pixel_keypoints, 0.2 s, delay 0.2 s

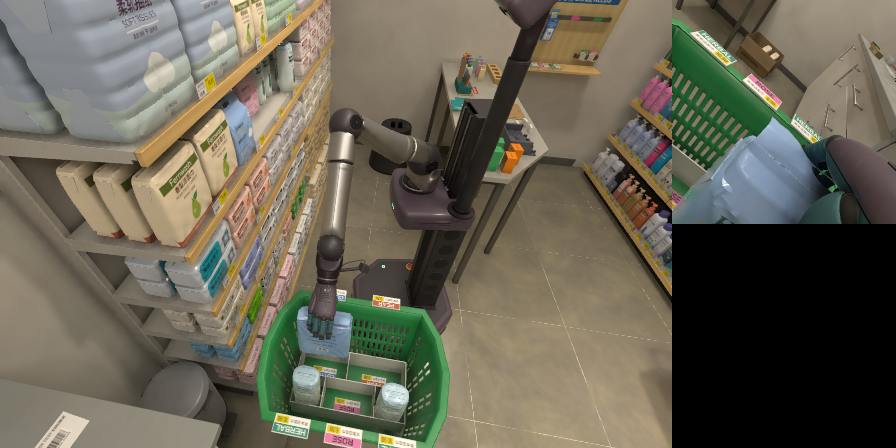R -25 298 936, -7 78 62, -10 61 -79, 57, tips 17 8 124, 21 81 126, 4 80 125, -13 81 122, -28 78 109. Base. Camera 1702, 2 -72 -69

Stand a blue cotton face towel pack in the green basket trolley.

R493619526492644517489670532t499513499i500495499m500497499r500499500l500498500
